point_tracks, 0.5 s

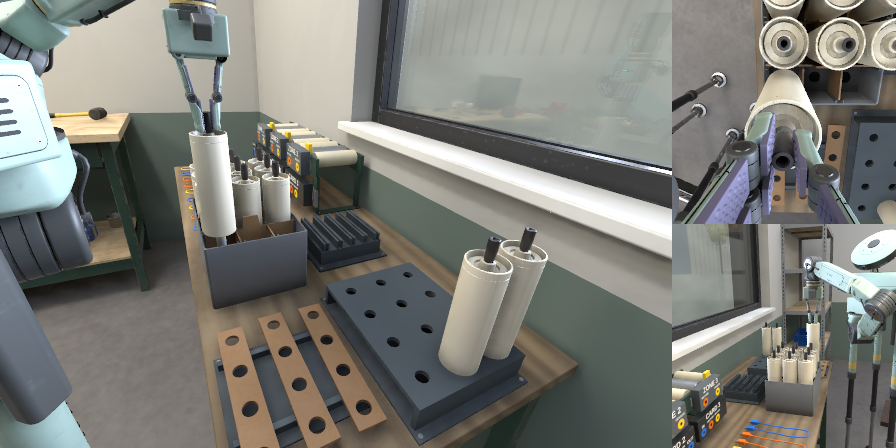R -213 -173 522, -5 90 44, 89 -16 43, 12. Base. Camera 403, 5 -90 -44
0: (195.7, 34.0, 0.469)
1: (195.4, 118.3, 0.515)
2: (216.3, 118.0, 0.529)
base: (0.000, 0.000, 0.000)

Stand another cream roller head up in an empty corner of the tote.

0: (198.8, 56.5, 0.482)
1: (202.1, 136.6, 0.531)
2: (214.6, 136.2, 0.540)
